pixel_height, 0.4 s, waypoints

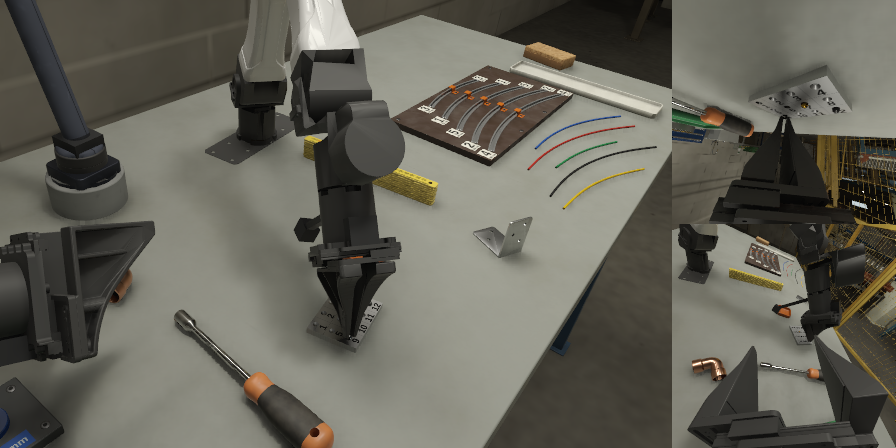R -165 326 407, 74 28 61, 65 -54 -54, 75. L 55 453 430, 17 75 -64, 97 0 26, 5. Camera 475, 5 59 80, 100 -9 0

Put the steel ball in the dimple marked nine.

L348326022500501500510
